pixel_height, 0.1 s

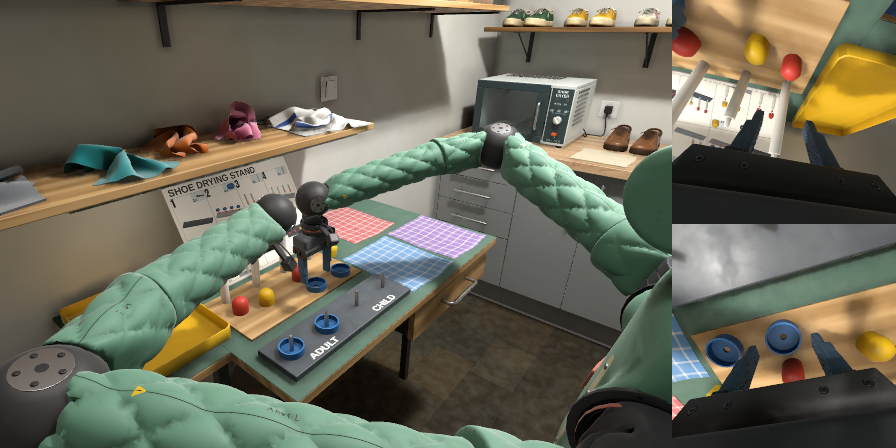R -55 591 978, 0 100 0, -68 0 -74, 73. L -219 493 856, -47 76 44, -68 0 -74, 55. Base. Camera 645, 0 42 91, 100 0 0

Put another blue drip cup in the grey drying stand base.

R315275044 L240263152 B500500500
